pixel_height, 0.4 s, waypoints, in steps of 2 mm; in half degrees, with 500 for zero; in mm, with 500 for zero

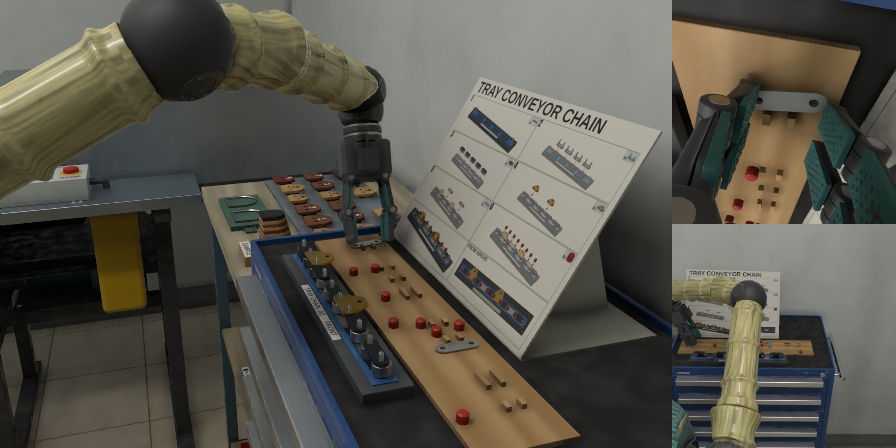R 50 406 1047, 6 92 -39, 99 0 15, 45. Camera 1400, 0 35 94, 100 1 0

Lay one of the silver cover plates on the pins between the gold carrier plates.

R369233495499500500458
